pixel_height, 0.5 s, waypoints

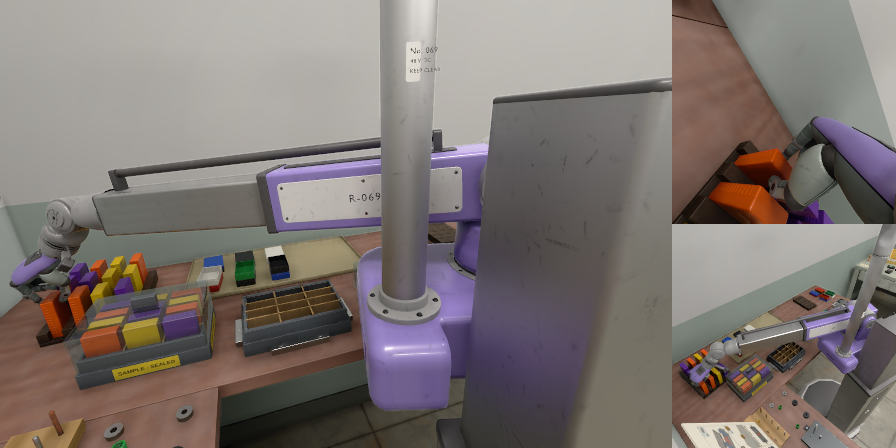R -645 351 603, -13 94 32, -93 0 -36, 7, tips 15 29 122, 15 65 122, 6 36 87, -9 31 78, -18 32 70. Base. Camera 441, -2 33 95, 100 5 0

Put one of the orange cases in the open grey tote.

R051299088500500500493t501511497i501494499m500498496r500499496l501499497 B500500500
